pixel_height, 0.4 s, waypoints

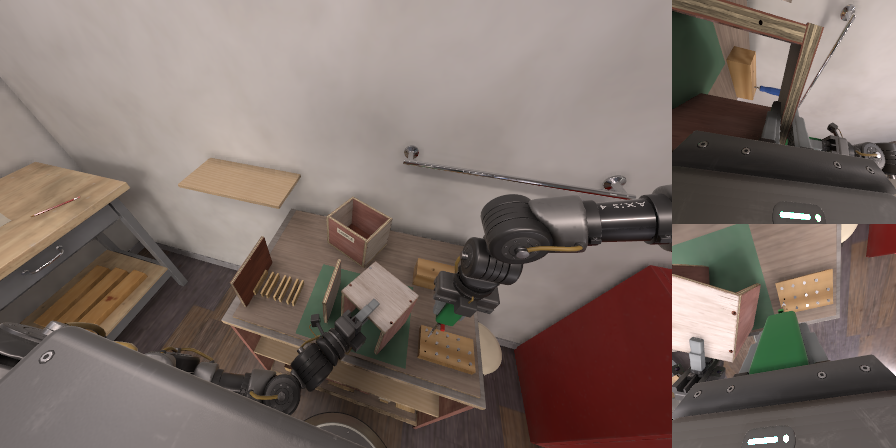R 264 560 249, 0 100 1, 96 1 -29, 42. L 99 621 291, 74 0 68, 0 -100 0, 11. Base. Camera 806, 0 73 69, 100 0 0

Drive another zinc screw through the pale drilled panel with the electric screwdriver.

R453285346500500500490 L372306181501500500489 B500500500
